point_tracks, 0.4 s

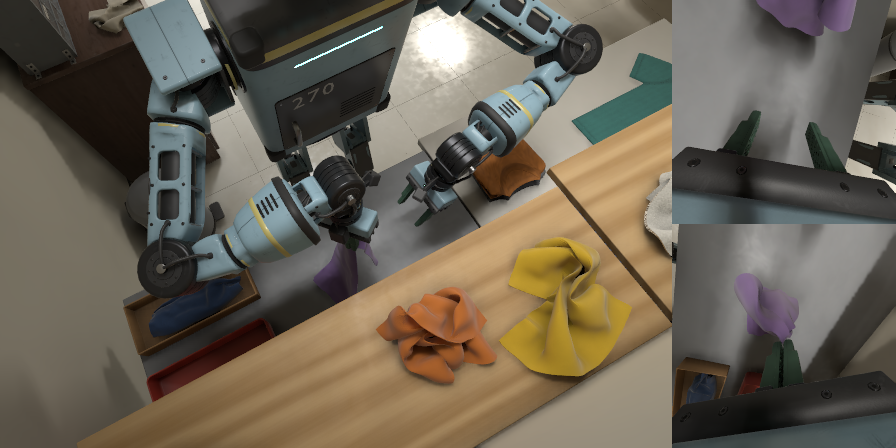R 34 41 868, 14 52 84, 89 31 -34, 2. L 185 -33 1015, -32 52 79, -54 -79 30, 60. Base. Camera 1045, -6 -37 -93
0: (344.3, 211.0, 0.768)
1: (346.4, 240.7, 0.872)
2: (355.9, 244.1, 0.865)
10: (435.5, 180.0, 0.920)
11: (400.9, 197.0, 1.027)
12: (420.2, 222.3, 1.003)
base: (0.000, 0.000, 0.000)

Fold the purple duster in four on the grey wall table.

0: (345.7, 199.5, 0.733)
1: (346.9, 228.2, 0.842)
2: (356.1, 234.1, 0.833)
10: (435.4, 180.1, 0.920)
11: (400.8, 197.0, 1.027)
12: (420.1, 222.4, 1.003)
